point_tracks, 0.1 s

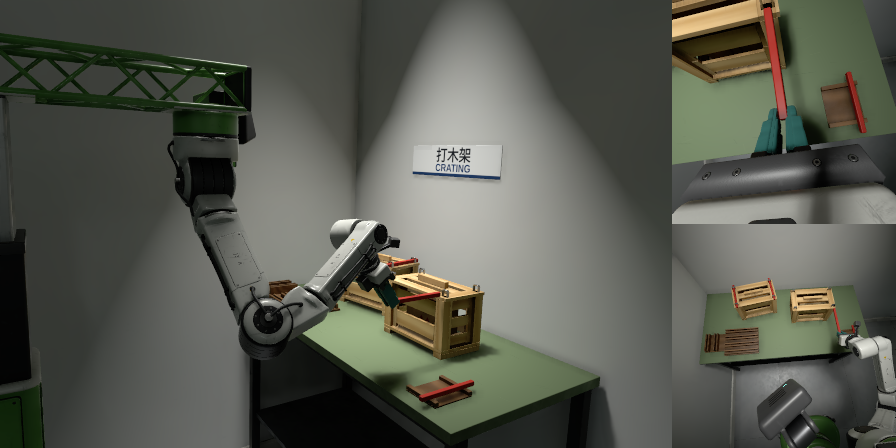R 142 199 1249, 49 77 42, 53 12 -84, 12. Base. Camera 1355, 3 -99 -14
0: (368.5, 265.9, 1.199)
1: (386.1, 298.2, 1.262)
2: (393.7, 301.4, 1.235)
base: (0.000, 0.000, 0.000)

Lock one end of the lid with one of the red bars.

0: (369.2, 266.1, 1.200)
1: (388.1, 298.9, 1.258)
2: (393.0, 300.9, 1.241)
